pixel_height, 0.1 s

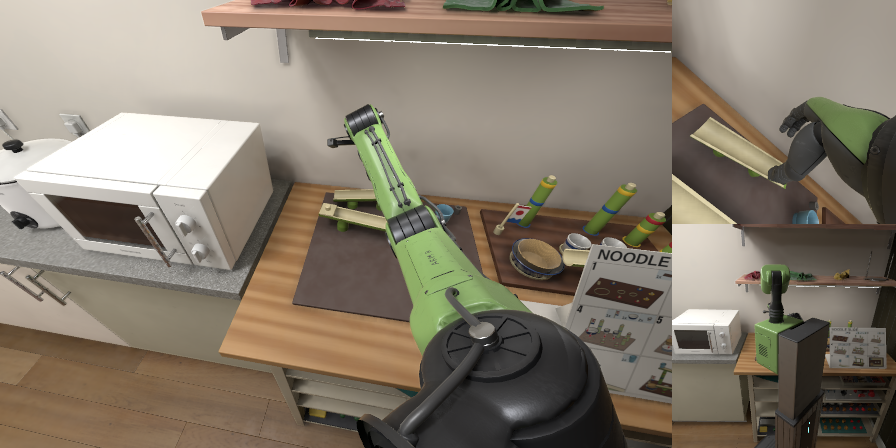R 104 473 711, 23 97 1, 12 -4 99, 60, tips 15 9 125, 24 84 126, 7 85 126, -10 40 66. Base. Head -40 45. Camera 643, 0 70 71, 100 0 0

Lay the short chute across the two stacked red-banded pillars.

R369178127497500502501t500500500i500500500m500500500r500500499 B500500500
